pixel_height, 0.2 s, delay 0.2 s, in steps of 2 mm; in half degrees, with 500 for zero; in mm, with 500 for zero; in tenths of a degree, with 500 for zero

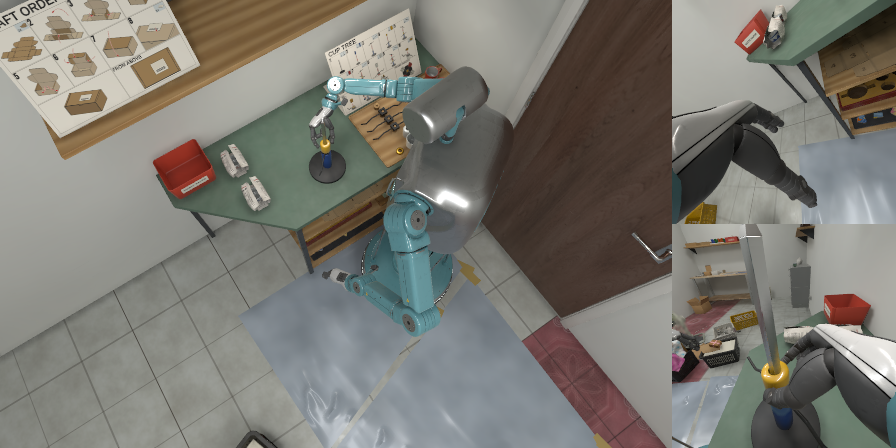R -99 1614 965, 22 71 -67, -95 1 -30, 27, tips 15 17 124, 15 76 126, 7 43 69. L -40 1785 449, 0 100 0, 89 0 -46, 96, tips 15 12 123, 21 -106 124, 4 -106 125. Base. Camera 2586, -3 93 36, 100 3 0

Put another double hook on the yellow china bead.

R321133498500500500507t500497500i500504500m500500505 Li500500500m500500500 B500500500
